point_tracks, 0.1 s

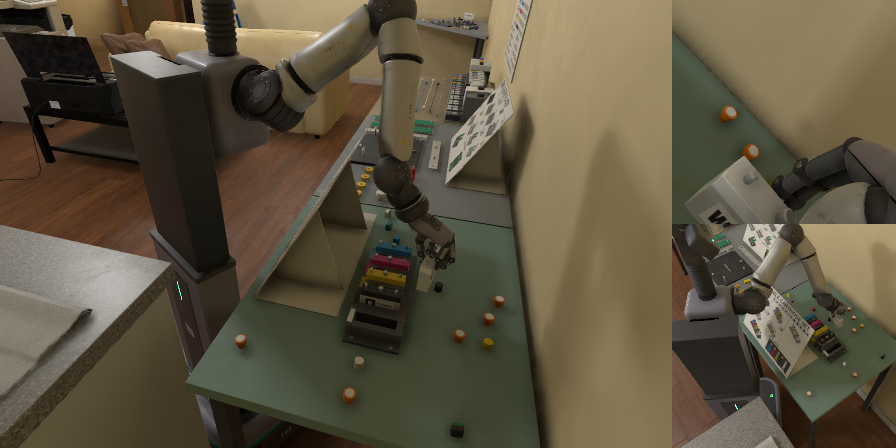R 191 74 814, -2 83 56, 92 24 -31, 17, tips 14 23 105, 19 52 106, 5 52 104, -8 36 47. Base. Camera 1465, 2 -83 -56
0: (441.2, 208.9, 0.747)
1: (422.0, 257.5, 0.819)
2: (440.2, 262.4, 0.808)
3: (0.014, 0.023, 0.105)
4: (0.019, 0.052, 0.106)
5: (0.005, 0.052, 0.104)
6: (-0.008, 0.036, 0.047)
base: (0.000, 0.000, 0.000)

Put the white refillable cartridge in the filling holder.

0: (430.6, 211.8, 0.728)
1: (416.5, 261.4, 0.801)
2: (426.0, 266.6, 0.788)
3: (0.016, 0.043, 0.099)
4: (0.017, 0.038, 0.101)
5: (0.005, 0.045, 0.102)
